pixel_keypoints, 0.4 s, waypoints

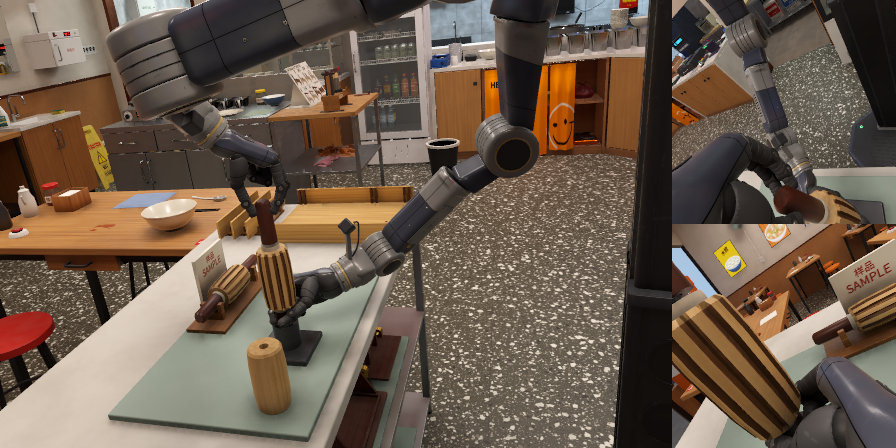R -104 171 988, -44 66 -60, -85 -10 52, 0, tips 17 34 123, 18 52 123, 6 45 63, -10 43 56, -22 42 51. L -121 -28 924, 11 93 36, -95 21 -23, 18, tips 15 -29 124, 24 -62 125, 6 -62 125, -10 -43 56, -22 -42 50. Base. Camera 581, -12 -93 -36

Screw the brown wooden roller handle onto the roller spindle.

R473569502446641502437638502t501513496i500491497m500500500r500500500l501498501 L417369507424473517435475494t502483495i498510498m500506497r500500500l501501500 B500500500
